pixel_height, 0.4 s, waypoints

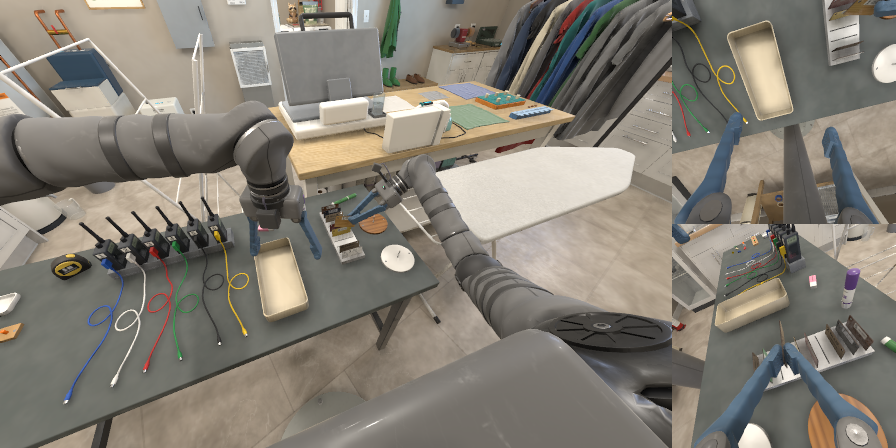R 55 522 525, -78 58 -24, -19 15 97, 0. L -109 395 300, 0 100 0, 100 0 -6, 124. Camera 628, 0 72 69, 100 0 0

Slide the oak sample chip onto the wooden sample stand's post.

R355215113478526519500 L285249232
